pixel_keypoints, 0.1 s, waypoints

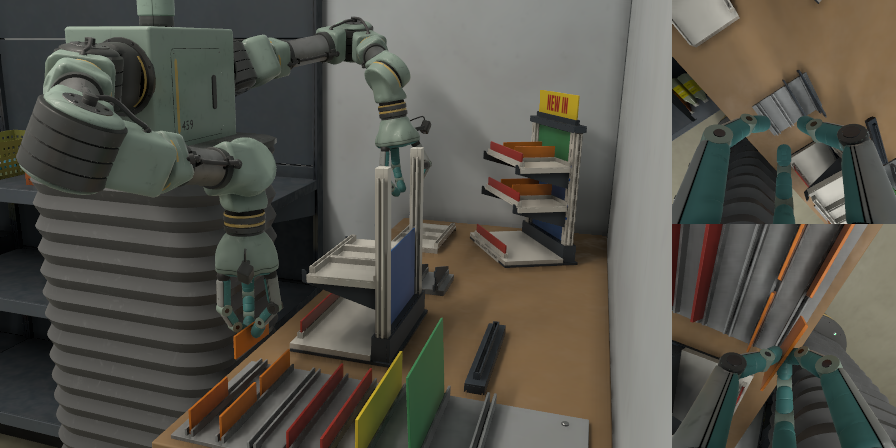R -129 154 1030, 1 97 25, -92 -9 39, 0, tips 0 -10 146, 5 4 145, -5 4 145. L 147 -79 1480, 17 97 19, 92 -9 -39, 36, tips 0 26 146, 23 -13 146, -22 -13 147. Base. Camera 1260, 0 -97 -25

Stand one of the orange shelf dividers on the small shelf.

R428493502441612496419604510t500522486i475485478m526484479 L560361500582441500554446501i500500500m500500500 B500500500
